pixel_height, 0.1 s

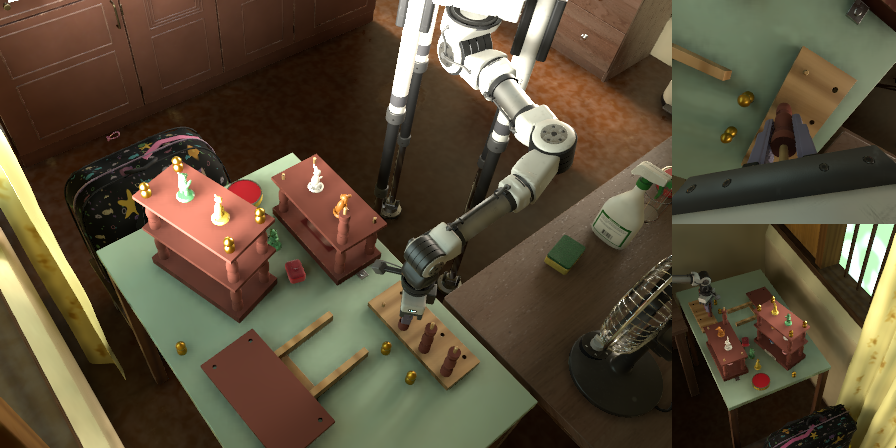R 223 1195 685, -1 100 0, 17 0 99, 24. Base. Camera 1276, 4 79 61, 100 -5 0

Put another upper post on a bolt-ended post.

R407304111500501500476 B500500500
